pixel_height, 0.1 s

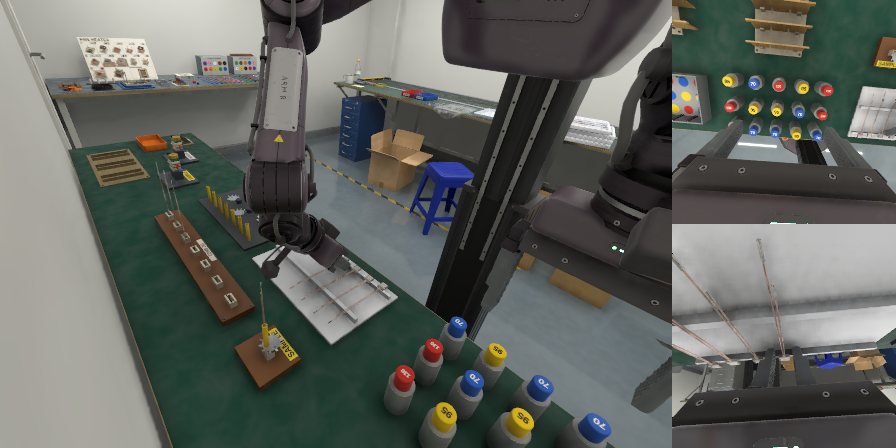R 32 412 494, 49 76 43, -65 -1 76, 23. L 209 214 166, 0 100 0, -65 0 76, 110. Base. Camera 430, 3 54 84, 100 -6 0

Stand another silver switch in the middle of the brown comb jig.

R338259018500500500486 L560337216500500500500 B500500500
